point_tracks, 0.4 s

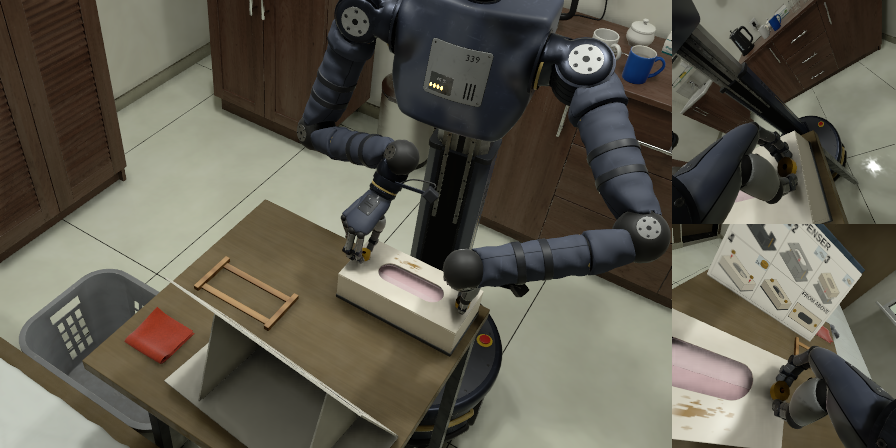R 61 60 1538, -4 73 68, -72 45 -53, 22, tips 13 28 124, 24 65 125, 7 65 125, -10 43 56, -22 42 51. L 260 158 1451, -6 72 69, -33 64 -70, 21, tips 16 -28 124, 24 -64 125, 6 -65 125, -10 -43 56, -22 -42 51. Base. Camera 1974, 5 -73 -69
0: (367.5, 209.5, 1.456)
1: (370.1, 246.4, 1.549)
2: (356.4, 255.6, 1.526)
3: (0.013, 0.028, 0.124)
4: (0.024, 0.065, 0.125)
5: (0.007, 0.065, 0.125)
6: (-0.010, 0.043, 0.056)
7: (-0.022, 0.042, 0.051)
10: (474.5, 260.1, 1.368)
11: (460.9, 308.1, 1.437)
12: (465.0, 293.5, 1.466)
13: (0.016, -0.028, 0.124)
14: (0.024, -0.064, 0.125)
15: (0.006, -0.065, 0.125)
16: (-0.010, -0.043, 0.056)
17: (-0.022, -0.042, 0.051)
base: (0.000, 0.000, 0.000)

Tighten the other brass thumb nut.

0: (367.4, 209.7, 1.455)
1: (367.5, 248.3, 1.544)
2: (358.4, 254.0, 1.530)
3: (0.019, 0.045, 0.119)
4: (0.023, 0.060, 0.123)
5: (0.006, 0.059, 0.124)
7: (-0.022, 0.041, 0.051)
10: (473.0, 260.2, 1.368)
11: (460.7, 305.6, 1.442)
12: (463.6, 296.4, 1.460)
13: (0.012, -0.035, 0.122)
14: (0.023, -0.060, 0.124)
15: (0.006, -0.061, 0.124)
16: (-0.010, -0.044, 0.056)
